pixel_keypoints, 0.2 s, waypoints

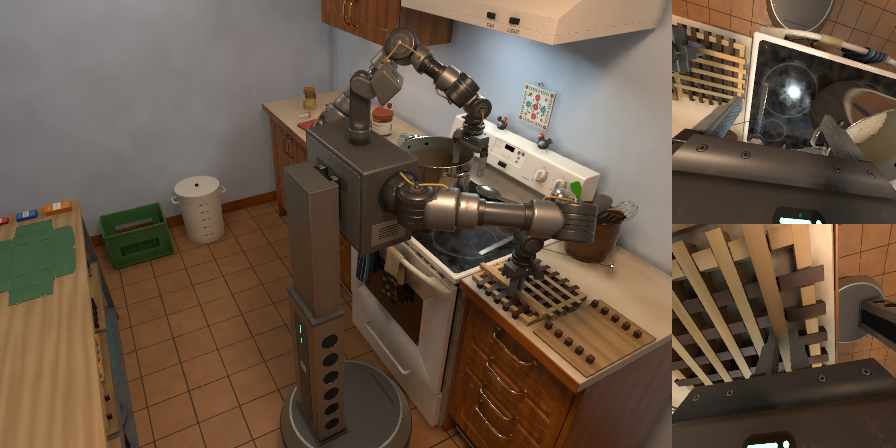R 584 218 1554, 2 83 55, -89 26 -37, 15. L 443 -195 1607, 1 83 55, -47 -48 74, 110. Base. Camera 2000, -1 -83 -55

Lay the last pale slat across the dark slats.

R684559503679601501674603504 L635363500 B500500500
